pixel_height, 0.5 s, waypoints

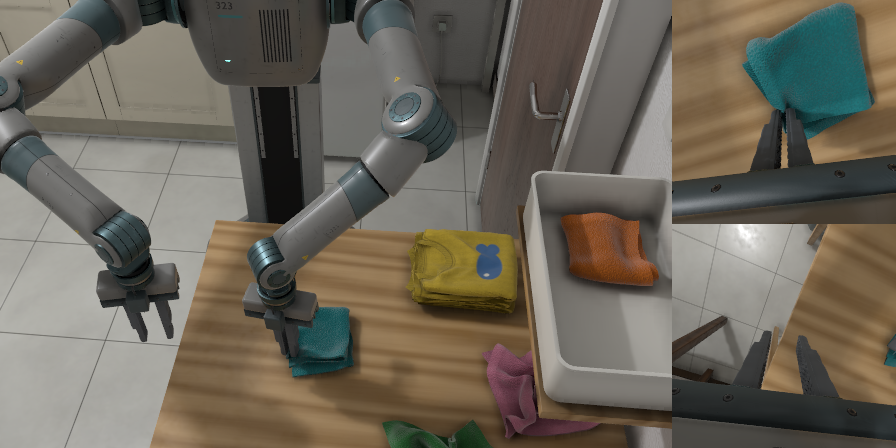R -343 1068 714, 1 100 0, 99 -1 13, 36. L -102 1160 736, 6 100 -2, 96 -6 -26, 8. Base. Camera 1184, -1 74 68, 100 1 0

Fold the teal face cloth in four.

R153322120500530500500 L285329093499487510494 B500500500
